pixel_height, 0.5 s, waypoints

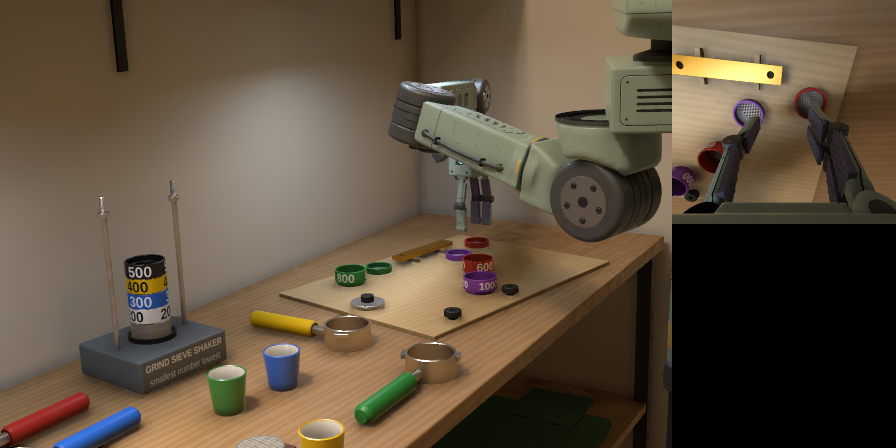R 252 436 1827, 0 100 -2, 64 1 77, 60. Base. Camera 509, -1 23 97, 100 5 0

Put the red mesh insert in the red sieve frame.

R476217067501500500500 B499500500
